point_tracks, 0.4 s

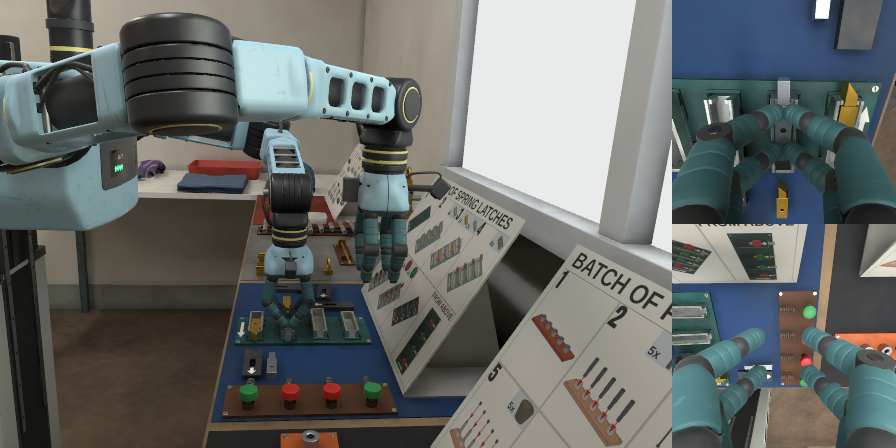R 57 59 737, -5 97 23, 10 24 -97, 29, tips 19 -23 131, 19 23 131, -19 23 131, -19 -23 131. L -85 163 935, -4 97 23, -99 -1 -12, 0, tips 19 7 130, 19 -8 131, -19 -8 131, -19 6 131. Base. Camera 419, 4 -97 -24
0: (382.1, 180.1, 0.709)
1: (373.1, 260.4, 0.761)
2: (379.3, 271.7, 0.713)
3: (0.019, -0.023, 0.131)
4: (0.019, 0.023, 0.131)
5: (-0.019, 0.023, 0.131)
6: (-0.019, -0.023, 0.131)
10: (288.2, 250.1, 0.907)
11: (281.1, 315.7, 0.934)
12: (292.5, 315.6, 0.936)
13: (0.019, 0.007, 0.130)
14: (0.019, -0.008, 0.131)
15: (-0.019, -0.008, 0.131)
16: (-0.019, 0.006, 0.131)
base: (0.000, 0.000, 0.000)

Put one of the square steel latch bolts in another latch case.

0: (382.1, 180.1, 0.709)
1: (373.2, 260.5, 0.760)
2: (379.3, 271.7, 0.713)
3: (0.019, -0.022, 0.131)
4: (0.019, 0.022, 0.131)
5: (-0.019, 0.022, 0.131)
6: (-0.019, -0.022, 0.131)
10: (288.1, 250.4, 0.907)
11: (277.5, 316.1, 0.933)
12: (296.1, 316.0, 0.936)
13: (0.019, 0.016, 0.131)
14: (0.019, -0.015, 0.131)
15: (-0.019, -0.016, 0.131)
16: (-0.019, 0.015, 0.131)
